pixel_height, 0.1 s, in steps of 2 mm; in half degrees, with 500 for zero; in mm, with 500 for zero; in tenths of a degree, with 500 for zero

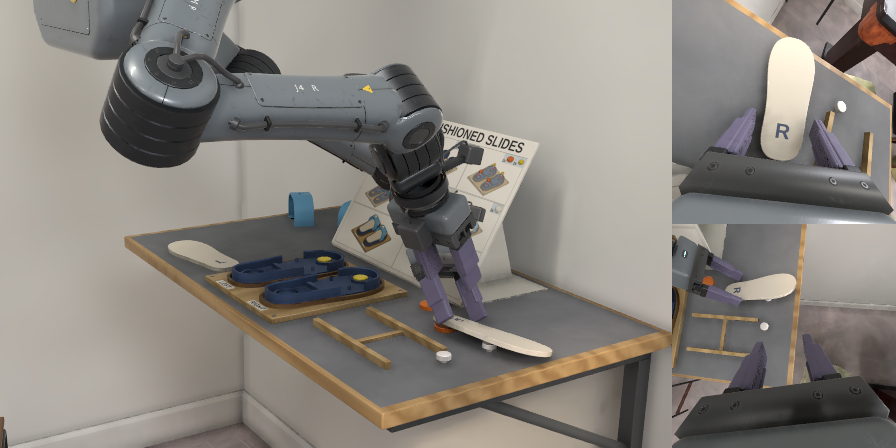R 155 395 1211, 35 87 36, 73 -1 -68, 52. L 199 532 1424, 32 74 -59, -70 -24 -67, 76. Base. Camera 1361, 0 26 96, 100 -1 0

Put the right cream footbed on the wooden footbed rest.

R450270483 L460312415500500500470 B500500500
